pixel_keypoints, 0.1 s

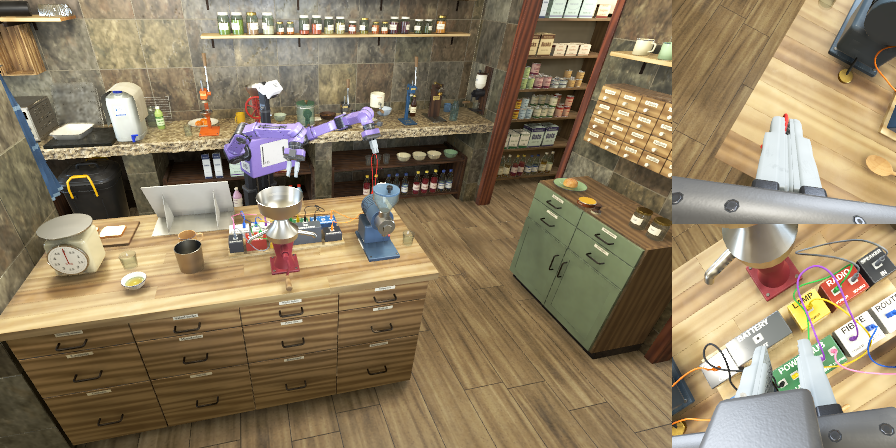R -212 -239 1840, -12 99 -1, -98 -12 14, 27. L 224 -413 2158, 27 96 6, -85 27 -45, 2. Base. Camera 1128, 1 -85 -53

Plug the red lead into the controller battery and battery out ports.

R458388500 L529372499533403498534402495 B500500500
